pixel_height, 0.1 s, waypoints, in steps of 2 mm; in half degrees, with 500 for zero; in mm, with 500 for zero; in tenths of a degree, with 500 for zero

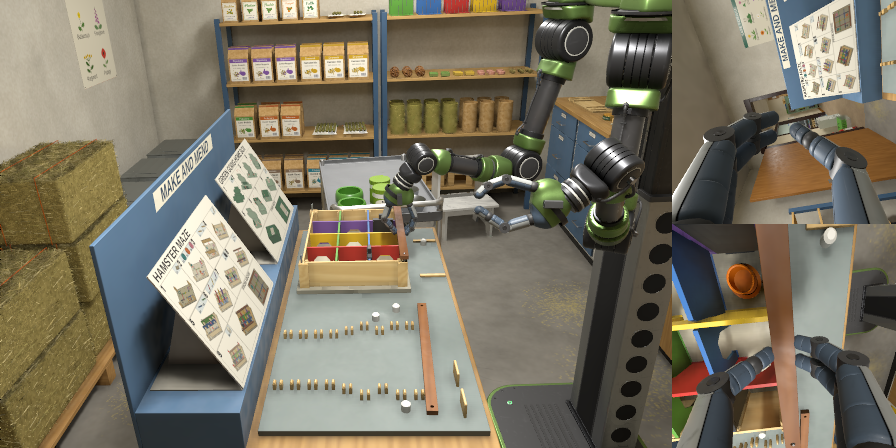R 171 715 1553, 5 100 2, 100 -5 -4, 18, tips 0 -18 145, 12 17 146, -12 17 146. L 256 389 950, -99 0 16, -5 94 -33, 12, tips 0 15 145, 12 -14 147, -12 -14 147. Base. Camera 1710, -2 40 91, 100 4 0

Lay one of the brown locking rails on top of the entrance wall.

R400231494500500500485t500520492i500481492m500482493 L482202661500500500499t500499500i500500500m500501500 B500499500
